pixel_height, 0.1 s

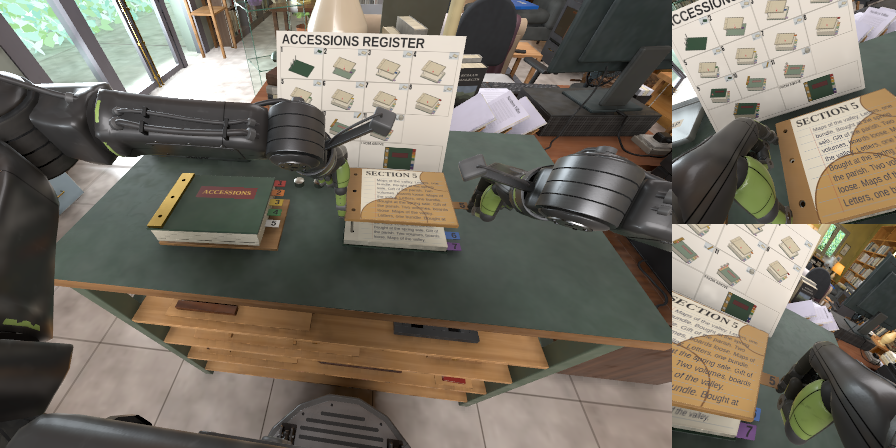R 249 351 339, -8 98 20, 30 -16 94, 0, tips 21 44 80, 16 55 126, 6 44 75, -10 40 66, -20 34 61. L 25 349 385, 32 95 0, 5 -2 -100, 57, tips -3 0 122, 11 -100 124, 6 -44 71, -10 -40 63, -21 -39 57. Base. Head 7 49. Camera 433, 0 75 66, 100 0 0

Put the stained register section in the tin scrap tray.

R469203097500497501500t500500500i501493498m500499499r500500500l500500500 L353186100500501498485t518499503i504505502m500500500r500500500l500500500 B500500500
